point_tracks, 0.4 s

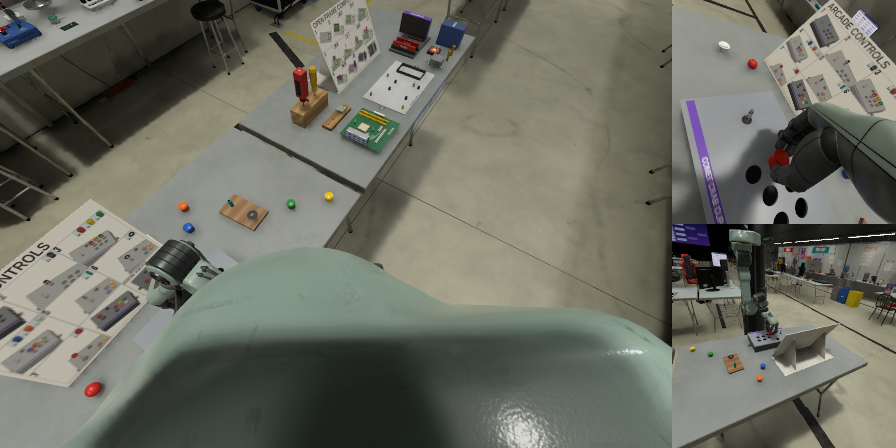R -395 209 691, 16 46 88, -99 11 12, 26, tips 20 34 149, 31 78 150, 8 79 150, -13 52 67. Base. Camera 1616, 0 -46 -89
0: (156.8, 289.2, 0.586)
1: (198.4, 298.6, 0.689)
2: (183.1, 299.8, 0.694)
3: (0.020, 0.034, 0.149)
4: (0.031, 0.078, 0.150)
5: (0.008, 0.079, 0.150)
6: (-0.013, 0.052, 0.067)
base: (0.000, 0.000, 0.000)

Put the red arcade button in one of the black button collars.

0: (156.3, 285.0, 0.593)
1: (195.1, 294.7, 0.697)
2: (184.8, 295.5, 0.700)
3: (0.020, 0.046, 0.146)
4: (0.030, 0.072, 0.149)
5: (0.008, 0.074, 0.148)
